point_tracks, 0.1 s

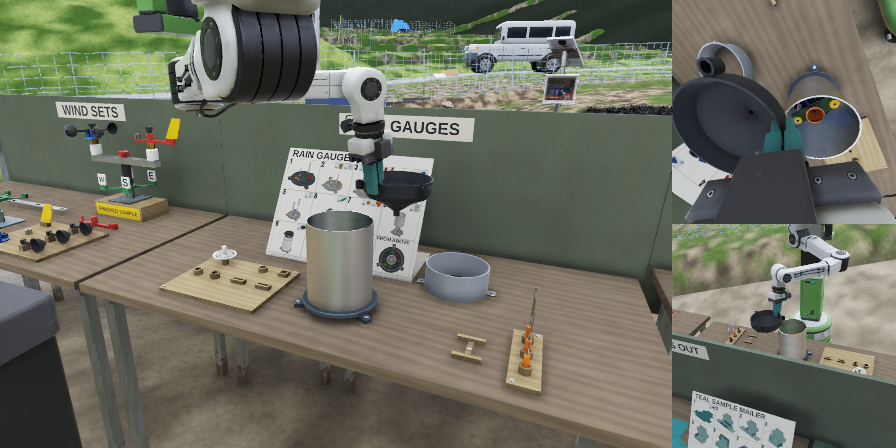R 89 -83 1012, 13 89 44, -72 39 -57, 7. Base. Camera 548, 0 -95 -33
0: (368.7, 135.1, 0.959)
1: (378.0, 184.5, 1.020)
2: (369.9, 188.6, 1.004)
base: (0.000, 0.000, 0.000)

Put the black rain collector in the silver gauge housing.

0: (341.2, 127.9, 0.939)
1: (351.2, 179.2, 0.997)
2: (344.8, 182.2, 0.986)
